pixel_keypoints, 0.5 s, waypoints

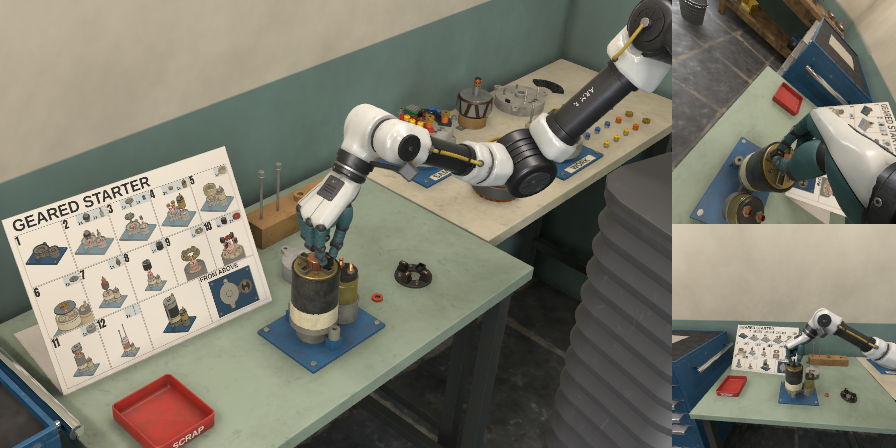R -15 53 1568, -5 83 56, -70 37 -61, 0, tips 15 35 125, 16 57 126, 6 44 68, -9 41 61, -21 40 55. Base. Camera 1107, 5 -83 -56

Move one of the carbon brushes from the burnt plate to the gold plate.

R494457502494544502486551502t501505499i500495498m500500500r500500500l500500500 B500500500
